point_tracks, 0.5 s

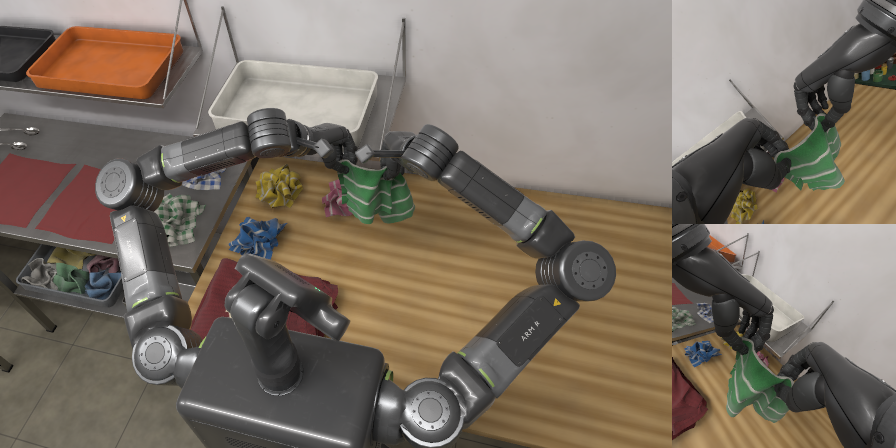R 104 -100 1138, -12 53 84, -9 -85 52, 0, tips 17 45 122, 20 60 126, 4 59 125, -13 54 122, -28 56 109. L 19 -112 1159, 33 60 72, -56 74 -36, 0, tips 15 -46 121, 21 -59 125, 4 -57 124, -12 -55 122, -28 -56 109. Base. Camera 1293, -10 -62 -78
0: (400.2, 132.9, 1.037)
1: (388.0, 177.0, 1.133)
2: (386.6, 168.9, 1.143)
3: (0.017, 0.045, 0.122)
4: (0.020, 0.060, 0.126)
5: (0.004, 0.059, 0.125)
6: (-0.013, 0.054, 0.122)
7: (-0.028, 0.056, 0.109)
10: (324.0, 124.5, 1.072)
11: (341.9, 171.2, 1.155)
12: (347.4, 164.2, 1.162)
13: (0.015, -0.046, 0.121)
14: (0.021, -0.059, 0.125)
15: (0.004, -0.057, 0.124)
16: (-0.012, -0.055, 0.122)
17: (-0.028, -0.056, 0.109)
base: (0.000, 0.000, 0.000)

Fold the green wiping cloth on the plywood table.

0: (400.0, 113.1, 1.005)
1: (387.4, 160.6, 1.099)
2: (386.0, 152.5, 1.110)
3: (0.018, 0.058, 0.117)
4: (0.020, 0.047, 0.121)
5: (0.005, 0.055, 0.123)
10: (321.3, 106.0, 1.039)
11: (340.0, 155.5, 1.122)
12: (345.6, 148.3, 1.129)
13: (0.017, -0.057, 0.116)
14: (0.020, -0.048, 0.121)
15: (0.005, -0.055, 0.123)
